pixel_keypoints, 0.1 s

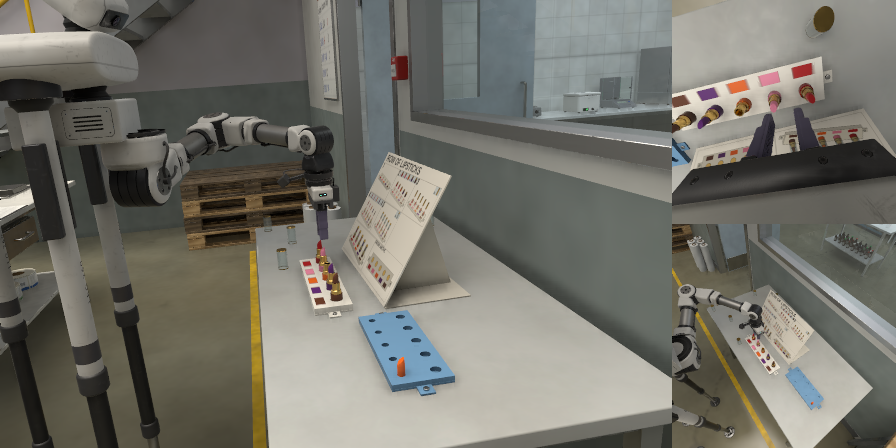R -32 20 1283, 6 96 28, -16 -27 95, 28. Base. Camera 459, -7 -96 -26

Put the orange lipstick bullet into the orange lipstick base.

R487444455493523455489514457 B500500500
